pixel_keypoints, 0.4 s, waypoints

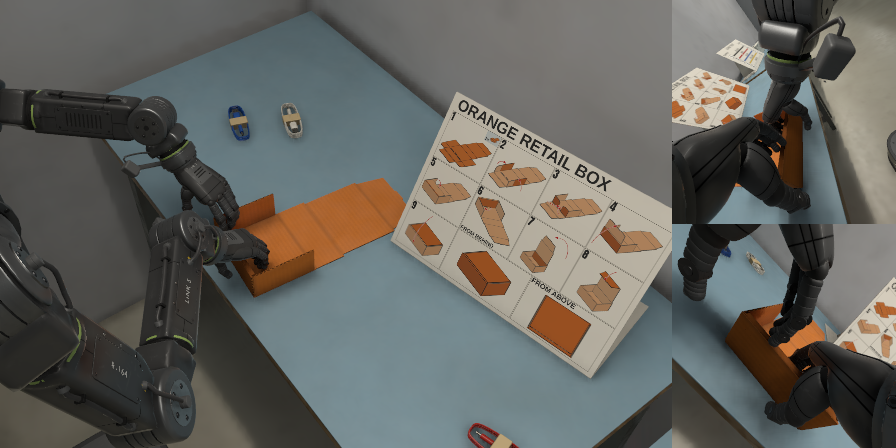R -170 74 1332, 3 64 77, 75 -52 41, 43, tips 13 16 104, 17 74 105, 3 70 106, -11 67 102, -23 68 91. L -229 -5 1338, -1 70 71, -87 -36 34, 63, tips 13 -1 105, 17 -77 105, 3 -76 105, -10 -78 102, -24 -79 90. Base. Camera 1878, 0 -66 -75

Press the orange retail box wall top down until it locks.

R395496501391573501417547500t499496501i500495500m500496500r500499500l500501500 L360401492346465493387492493t500500500i500499500m499497502r500500500l500499500 B500500500
